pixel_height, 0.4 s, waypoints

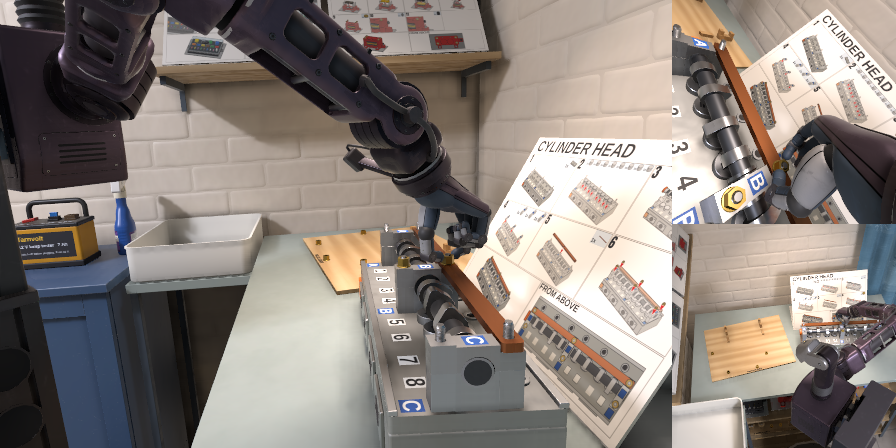R 130 164 514, 0 100 0, 87 0 50, 8, tips 16 25 90, 15 53 91, 6 38 58, -8 34 53, -18 33 47. Base. Camera 294, -1 21 98, 100 5 0

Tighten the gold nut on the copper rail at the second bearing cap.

R448262130500500500496t489503500i509496500m500500499r500500499l500500500 B500500500
